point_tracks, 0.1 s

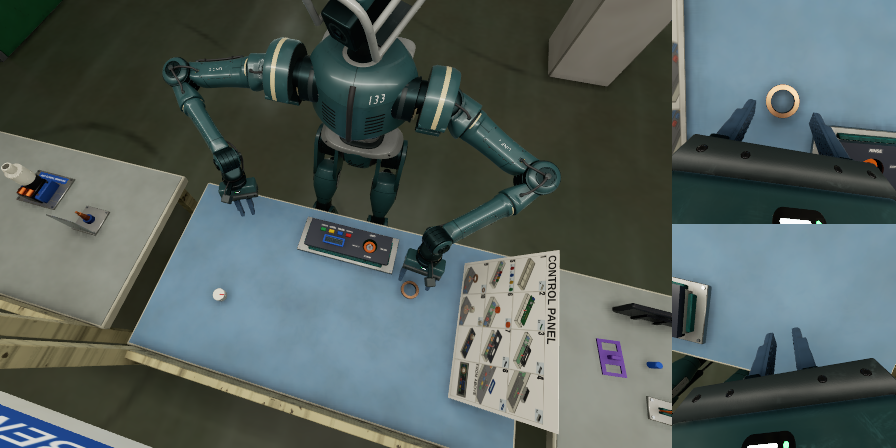R -299 -43 1057, 8 68 73, -99 16 -5, 24. L 248 181 988, -10 66 74, -93 -33 16, 76. Base. Camera 1873, -2 -39 -92
0: (235.6, 182.8, 0.969)
1: (253.0, 209.2, 1.058)
2: (240.0, 211.3, 1.056)
10: (425.6, 258.4, 0.898)
11: (398.9, 275.0, 0.996)
12: (428.4, 285.8, 0.980)
base: (0.000, 0.000, 0.000)

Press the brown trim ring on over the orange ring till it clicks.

0: (235.5, 182.9, 0.969)
1: (252.9, 209.3, 1.058)
2: (240.0, 211.4, 1.056)
10: (424.2, 261.2, 0.909)
11: (399.3, 277.8, 1.005)
12: (425.7, 287.6, 0.991)
